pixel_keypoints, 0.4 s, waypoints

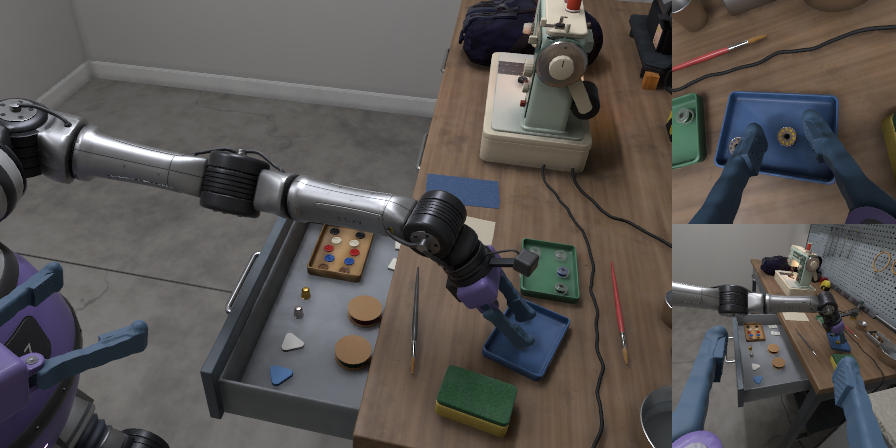R -223 76 565, 54 -34 77, 82 41 -39, 100. L 265 144 892, 64 69 33, -28 61 -74, 36. Camera 874, 0 -77 -64

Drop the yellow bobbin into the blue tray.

R132728500 L615502457664625442669560474
